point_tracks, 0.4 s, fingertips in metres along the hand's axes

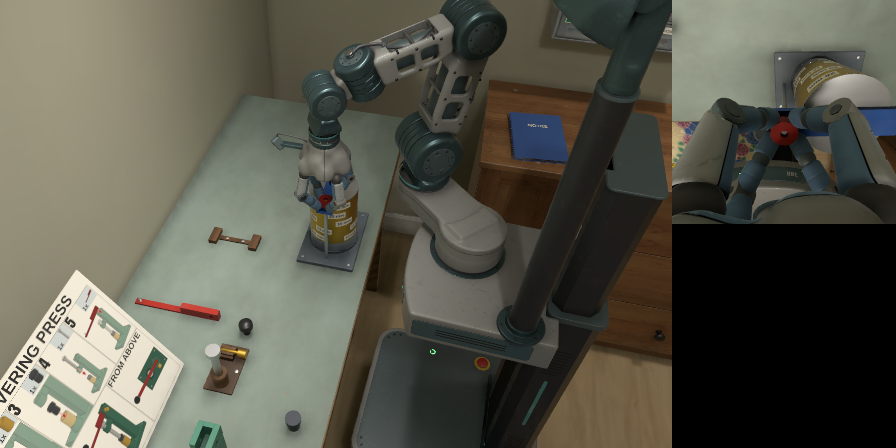R -22 -51 1251, 0 69 73, 86 -37 35, 22, tips 0 -20 156, 20 0 156, 0 21 157, -20 0 156. Base. Camera 1878, 0 -69 -73
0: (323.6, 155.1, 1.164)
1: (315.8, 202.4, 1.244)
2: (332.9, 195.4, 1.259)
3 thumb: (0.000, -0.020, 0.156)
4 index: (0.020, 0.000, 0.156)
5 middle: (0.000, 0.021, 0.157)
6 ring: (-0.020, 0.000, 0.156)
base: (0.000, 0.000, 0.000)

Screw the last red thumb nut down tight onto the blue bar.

0: (323.9, 154.7, 1.163)
1: (318.7, 200.6, 1.246)
2: (330.0, 196.5, 1.255)
3 thumb: (0.000, -0.011, 0.152)
4 index: (0.003, -0.001, 0.148)
5 middle: (0.000, 0.003, 0.148)
6 ring: (-0.004, -0.001, 0.148)
